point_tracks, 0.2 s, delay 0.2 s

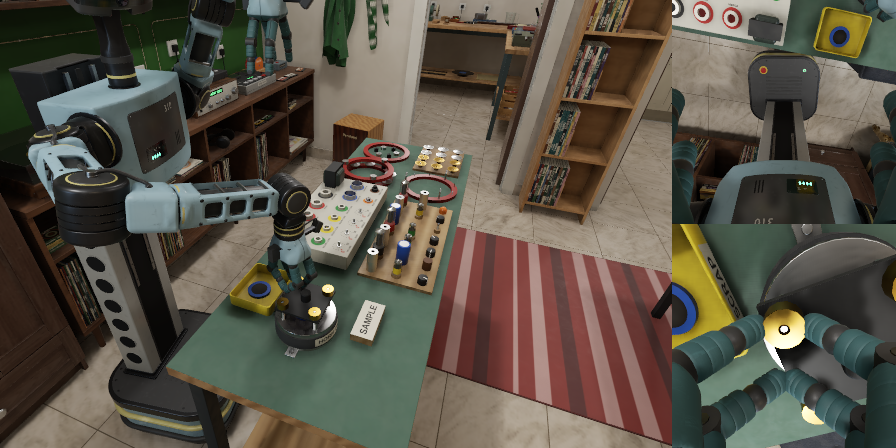R -97 129 842, -3 83 56, 75 39 -53, 18, tips 18 -17 130, 19 17 131, -19 6 127, -19 -5 126. L -134 -337 800, -3 83 56, -19 54 -82, 112, tips 19 66 131, 19 -66 131, -19 -66 131, -19 66 131. Base. Camera 680, 3 -83 -56
0: (288.6, 237.6, 0.775)
1: (284.7, 278.2, 0.852)
2: (296.7, 286.3, 0.832)
3: (0.018, -0.017, 0.130)
4: (0.019, 0.017, 0.131)
5: (-0.019, 0.006, 0.127)
6: (-0.019, -0.005, 0.126)
10: (266.1, -7.2, 0.733)
11: (259.0, 67.1, 0.747)
12: (280.0, 54.2, 0.854)
13: (0.019, 0.066, 0.131)
14: (0.019, -0.066, 0.131)
15: (-0.019, -0.066, 0.131)
16: (-0.019, 0.066, 0.131)
base: (0.000, 0.000, 0.000)

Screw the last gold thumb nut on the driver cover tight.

0: (286.5, 235.4, 0.779)
1: (287.0, 276.6, 0.855)
2: (290.4, 283.2, 0.838)
3: (0.018, -0.005, 0.127)
4: (0.019, 0.000, 0.124)
5: (-0.019, 0.002, 0.125)
6: (-0.019, 0.000, 0.125)
10: (265.8, -7.3, 0.733)
11: (258.8, 67.0, 0.746)
12: (279.9, 54.1, 0.854)
